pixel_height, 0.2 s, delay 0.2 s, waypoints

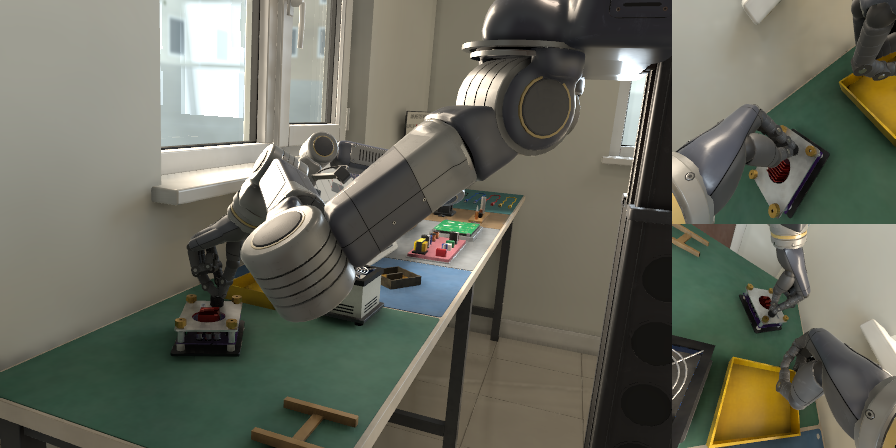R -110 290 1051, -6 100 -7, -69 -9 -71, 0, tips 17 39 105, 19 51 108, 7 44 68, -10 41 60, -21 40 55. L -180 310 897, -1 100 1, 92 1 -38, 0, tips 14 -40 125, 23 -45 124, 5 -47 123, -10 -42 59, -22 -41 54. Base. Camera 386, 1 21 98, 100 -5 0

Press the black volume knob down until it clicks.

R269254096500501500500t501501499i500498499m500500500r500500500l500500499 L217300055499500499500t503483494i499503499m500503499r500499498l500499498 B500500500
